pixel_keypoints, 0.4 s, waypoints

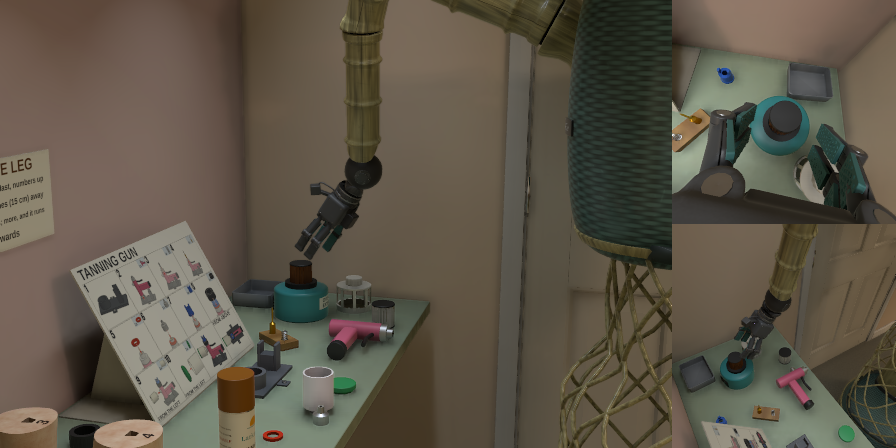R -51 51 2072, -50 76 43, 47 -18 86, 78. Camera 658, 0 -98 -21

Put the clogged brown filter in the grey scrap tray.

R488509516454570516474557515
